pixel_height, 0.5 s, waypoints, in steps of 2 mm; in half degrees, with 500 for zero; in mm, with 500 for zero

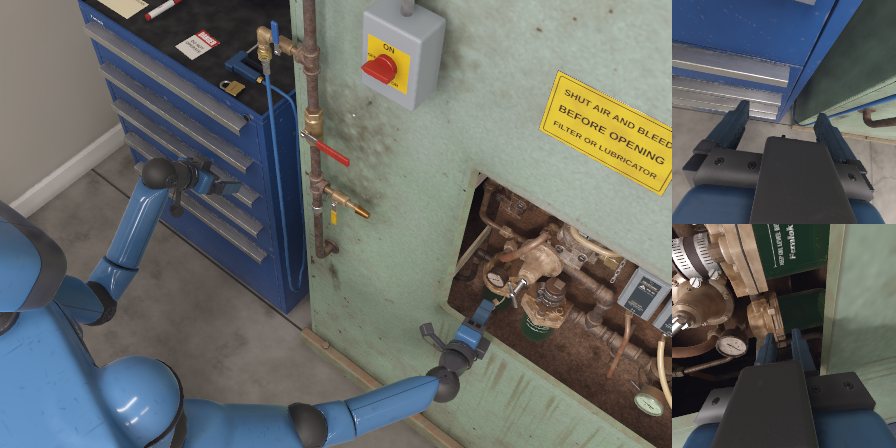R 330 1459 784, 53 12 84, -6 99 -10, 24. L -290 1396 1122, 45 71 54, 77 0 -64, 94. Camera 2218, 0 82 57, 100 0 0

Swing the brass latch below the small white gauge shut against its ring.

R484309380500500500476 L219176411
